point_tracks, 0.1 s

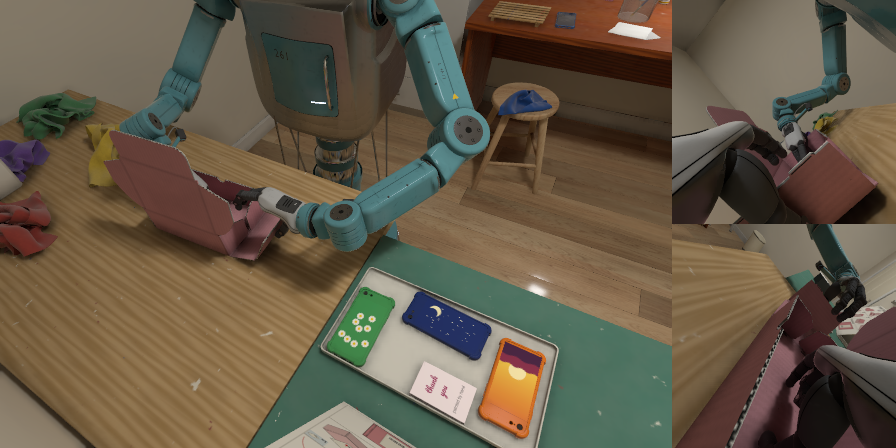R -324 -25 926, -1 75 66, 82 39 -43, 40, tips 15 9 115, 15 84 116, 6 43 74. L -158 -14 811, -55 31 78, 72 65 25, 84, tips 15 5 124, 21 -94 125, 4 -94 125. Base. Camera 664, -6 -66 -75
0: (187.7, 170.1, 0.847)
1: (191.3, 207.7, 0.939)
2: (208.0, 217.1, 0.913)
3: (0.015, 0.009, 0.115)
4: (0.015, 0.084, 0.116)
5: (0.006, 0.043, 0.074)
10: (285.1, 195.5, 0.718)
11: (278.4, 232.5, 0.824)
12: (240.3, 200.2, 0.799)
13: (0.015, 0.005, 0.124)
14: (0.021, -0.094, 0.125)
15: (0.004, -0.094, 0.125)
base: (0.000, 0.000, 0.000)

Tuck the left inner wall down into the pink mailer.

0: (190.2, 176.3, 0.862)
1: (194.1, 212.3, 0.955)
2: (210.0, 221.3, 0.931)
3: (0.016, 0.012, 0.117)
4: (0.016, 0.084, 0.118)
5: (0.007, 0.043, 0.074)
10: (263.3, 177.5, 0.705)
11: (261.1, 217.6, 0.808)
12: (226.1, 190.3, 0.792)
13: (0.016, 0.000, 0.125)
14: (0.021, -0.095, 0.125)
15: (0.005, -0.094, 0.126)
